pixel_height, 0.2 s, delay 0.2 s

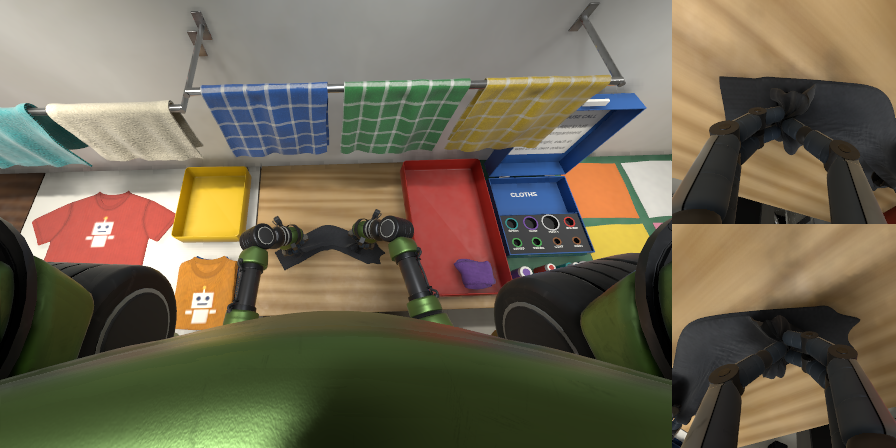R 89 906 286, -6 100 3, 90 6 -42, 0, tips 0 -6 142, 12 7 145, -12 7 145. L -139 907 265, 5 100 3, 86 -6 50, 0, tips 0 7 142, 12 -8 145, -12 -10 145. Base. Head 0 69. Camera 956, 0 93 36, 100 0 0

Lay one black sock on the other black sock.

R357242031500500501500t500511495i500491495m500491496 L299247030501500499500t500489495i500510496m500512495 E501499
